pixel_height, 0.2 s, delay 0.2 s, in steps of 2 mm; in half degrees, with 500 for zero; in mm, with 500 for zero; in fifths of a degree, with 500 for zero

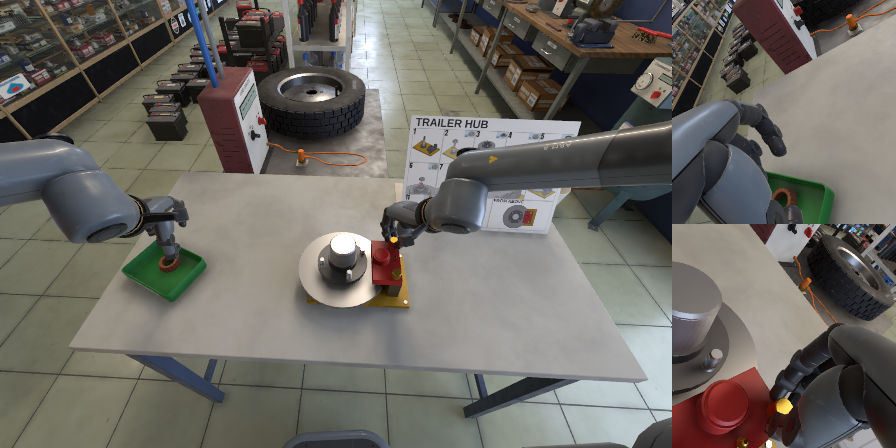R 135 510 397, -1 100 -1, -41 0 91, 10, tips 17 34 123, 25 61 125, 6 61 124, -13 40 59. L -320 443 350, 0 100 1, 29 1 -96, 29, tips 18 -16 108, 27 -78 109, 6 -44 75, -13 -40 66. Head -2 49. Camera 1480, 0 75 66, 100 0 0

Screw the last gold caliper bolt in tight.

R393239485499560499490t503524491i499487496m500488495r500501499 L177237519500500500501t500501500i500500500m500500500r500500500
